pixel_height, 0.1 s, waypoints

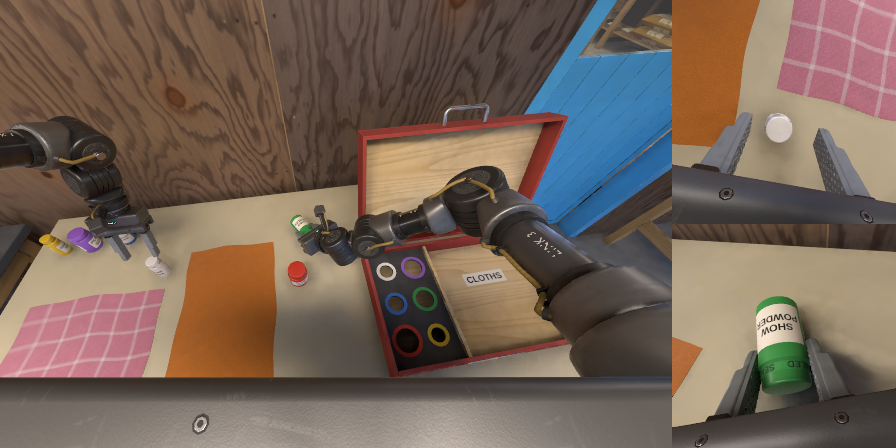R -95 653 447, -52 59 62, 77 0 64, 43. L -501 562 316, 6 93 -37, -99 0 -16, 61. Base. Head 0 54. Camera 675, 0 81 59, 100 0 0

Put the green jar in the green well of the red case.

R307227051499501499490 L139252113500500500499 B500500500 E501498
